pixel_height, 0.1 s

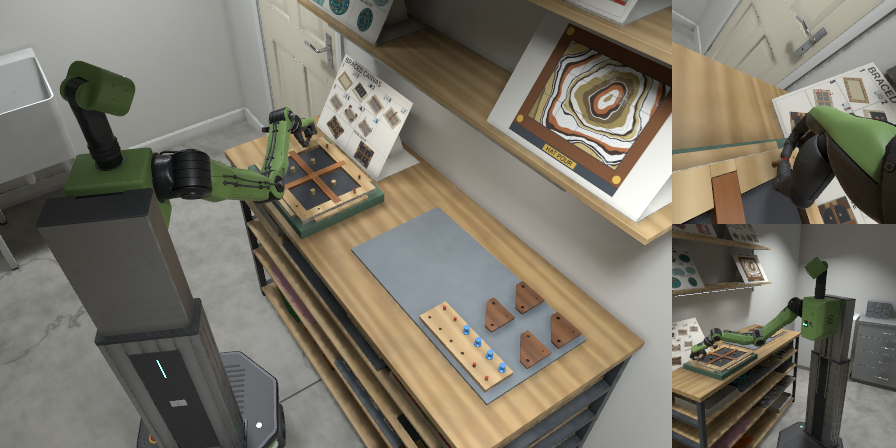R -166 1226 1692, 30 95 1, 27 -10 96, 0, tips 18 37 106, 20 55 108, 6 45 63, -10 43 56. Base. Camera 1294, -4 70 72, 100 6 0

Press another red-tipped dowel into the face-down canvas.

R309143064500500500500t503516491i503484490m500500500r500500500 B500500500
